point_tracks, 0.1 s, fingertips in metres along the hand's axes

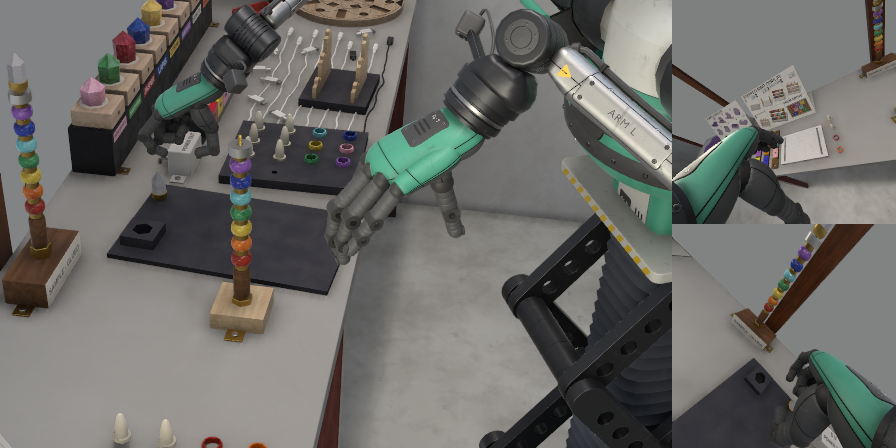R -228 -96 1613, -4 84 54, -100 -2 -4, 23, tips 16 20 107, 16 73 108, 6 44 74, -10 40 66, -21 39 60. L 58 8 1043, -3 84 55, 97 -10 21, 96, tips 15 12 123, 21 -106 124, 4 -106 125, -13 -107 122, -28 -104 102. Base. Camera 1751, 4 -84 -55
0: (177.5, 83.9, 1.548)
1: (195.3, 158.1, 1.614)
2: (165.9, 157.4, 1.612)
3 thumb: (0.016, 0.020, 0.107)
4 index: (0.016, 0.073, 0.108)
5 middle: (0.006, 0.044, 0.074)
6 ring: (-0.010, 0.040, 0.066)
7 little: (-0.021, 0.039, 0.060)
10: (404.9, 119.7, 0.977)
11: (453.8, 225.3, 1.055)
12: (337.1, 237.7, 1.030)
13 thumb: (0.015, 0.012, 0.123)
14 index: (0.021, -0.106, 0.124)
15 middle: (0.004, -0.106, 0.125)
16 ring: (-0.013, -0.107, 0.122)
17 little: (-0.028, -0.104, 0.102)
base: (0.000, 0.000, 0.000)

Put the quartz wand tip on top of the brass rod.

0: (168.5, 92.6, 1.598)
1: (186.0, 164.7, 1.662)
2: (157.8, 162.9, 1.664)
3 thumb: (0.017, 0.021, 0.107)
10: (405.3, 121.0, 0.978)
11: (454.3, 226.3, 1.056)
12: (337.7, 238.9, 1.031)
